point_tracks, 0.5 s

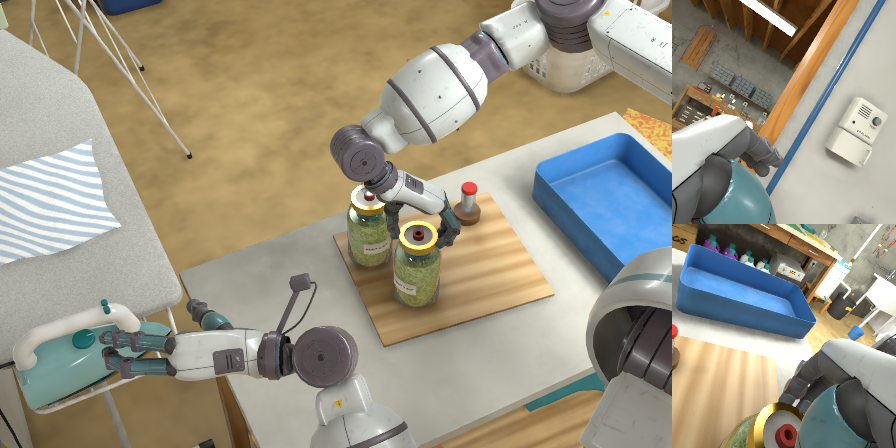R 160 17 1747, 3 67 74, 99 7 -10, 66, tips 21 15 153, 30 101 154, 5 101 154. L -254 143 1260, -72 -21 66, 70 -29 66, 119, tips 21 14 152, 30 -130 154, 6 -130 154. Base. Camera 1481, -4 -68 -73
0: (420.1, 188.4, 1.658)
1: (395.3, 230.2, 1.751)
2: (439.6, 233.4, 1.742)
3: (0.021, 0.015, 0.153)
4: (0.030, 0.101, 0.154)
5: (0.005, 0.101, 0.154)
10: (207.5, 351.1, 1.181)
11: (193.9, 307.4, 1.306)
12: (111.8, 343.6, 1.215)
13: (0.021, 0.014, 0.152)
14: (0.030, -0.130, 0.154)
15: (0.006, -0.130, 0.154)
base: (0.000, 0.000, 0.000)

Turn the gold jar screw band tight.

0: (421.2, 192.6, 1.663)
1: (410.9, 223.7, 1.774)
2: (427.6, 248.4, 1.729)
3: (0.025, 0.067, 0.138)
4: (0.029, 0.067, 0.146)
5: (0.006, 0.082, 0.150)
10: (206.9, 350.5, 1.181)
11: (193.3, 306.9, 1.306)
12: (111.2, 343.1, 1.215)
13: (0.021, 0.013, 0.152)
